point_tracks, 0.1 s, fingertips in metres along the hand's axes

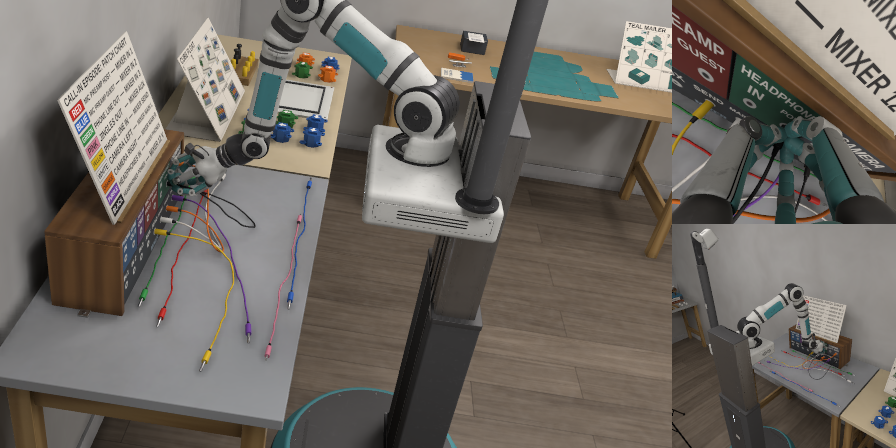R -419 -112 1936, -87 38 32, 21 -29 93, 7, tips 0 -8 142, 13 -3 145, 4 8 142, -7 16 146, -15 -9 145. Camera 1169, 13 -83 -55
0: (212.0, 161.6, 1.898)
1: (172.2, 181.3, 1.924)
2: (176.5, 178.9, 1.949)
3 thumb: (0.000, -0.008, 0.142)
4 index: (0.013, -0.003, 0.145)
5 middle: (0.004, 0.008, 0.142)
6 ring: (-0.007, 0.016, 0.146)
7 little: (-0.015, -0.009, 0.145)

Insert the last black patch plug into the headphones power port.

0: (214.0, 160.9, 1.896)
1: (173.3, 182.9, 1.914)
2: (181.2, 178.5, 1.959)
3 thumb: (0.000, -0.023, 0.145)
4 index: (0.023, -0.007, 0.145)
5 middle: (0.013, 0.019, 0.145)
6 ring: (-0.016, 0.022, 0.146)
7 little: (-0.028, -0.009, 0.146)
